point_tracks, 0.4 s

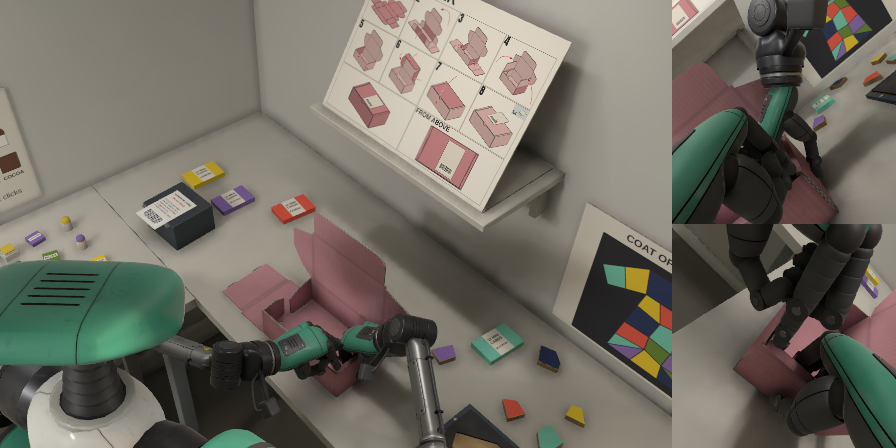R 40 283 1388, 1 73 68, -77 -43 47, 3, tips 16 40 122, 18 57 125, 4 57 124, -13 55 121, -27 56 109. L -3 257 1327, 47 44 76, -74 67 7, 0, tips 21 -44 80, 17 -48 125, 6 -44 75, -10 -40 66, -22 -39 60. Base. Camera 1972, 0 -74 -68
0: (356.8, 332.0, 1.306)
1: (360.7, 374.8, 1.383)
2: (351.4, 368.5, 1.394)
3: (0.016, 0.040, 0.122)
4: (0.018, 0.057, 0.125)
5: (0.004, 0.057, 0.124)
6: (-0.013, 0.055, 0.121)
7: (-0.027, 0.056, 0.109)
10: (299.8, 343.3, 1.236)
11: (329.3, 367.8, 1.328)
12: (337.4, 360.6, 1.326)
13: (0.021, -0.044, 0.080)
14: (0.017, -0.048, 0.125)
15: (0.006, -0.044, 0.075)
16: (-0.010, -0.040, 0.066)
17: (-0.022, -0.039, 0.060)
base: (0.000, 0.000, 0.000)

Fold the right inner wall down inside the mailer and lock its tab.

0: (356.8, 333.1, 1.310)
1: (360.2, 375.6, 1.387)
2: (352.0, 370.1, 1.396)
3: (0.014, 0.069, 0.105)
4: (0.020, 0.038, 0.116)
5: (0.004, 0.053, 0.123)
6: (-0.012, 0.052, 0.120)
7: (-0.027, 0.055, 0.109)
10: (302.2, 345.8, 1.246)
11: (330.2, 370.5, 1.338)
12: (338.4, 363.4, 1.337)
14: (0.016, -0.048, 0.125)
15: (0.006, -0.044, 0.074)
16: (-0.010, -0.040, 0.067)
17: (-0.022, -0.038, 0.061)
